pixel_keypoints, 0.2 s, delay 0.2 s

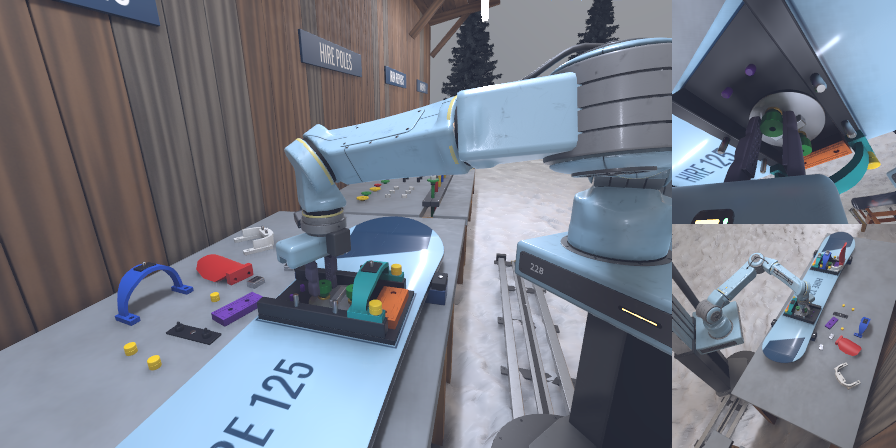R -12 92 541, 7 95 31, 76 -25 60, 24. Base. Camera 325, -7 -95 -30

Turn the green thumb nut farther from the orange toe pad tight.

R485477502476593494504573510 B500500500
